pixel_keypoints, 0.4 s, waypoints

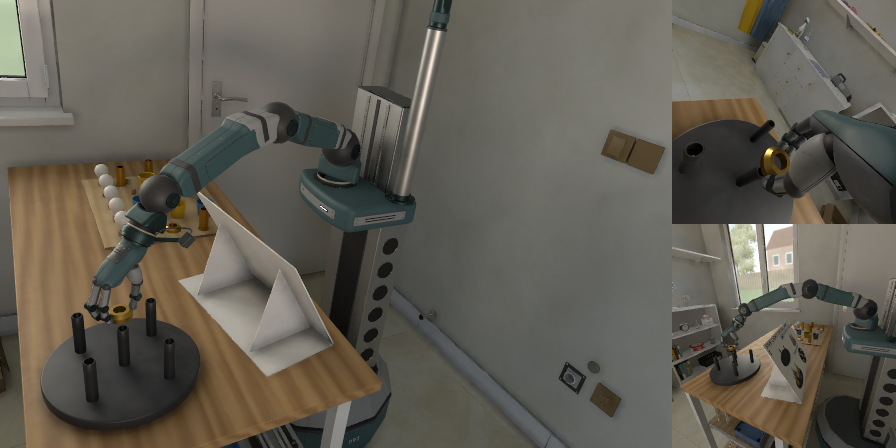R -417 166 966, -14 88 45, -54 31 -79, 40, tips 15 17 124, 21 73 126, 5 72 125. Base. Camera 796, 14 -88 -44

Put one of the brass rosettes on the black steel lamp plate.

R285589532297656523277672537t501517498i500490498m500494498 B500500500
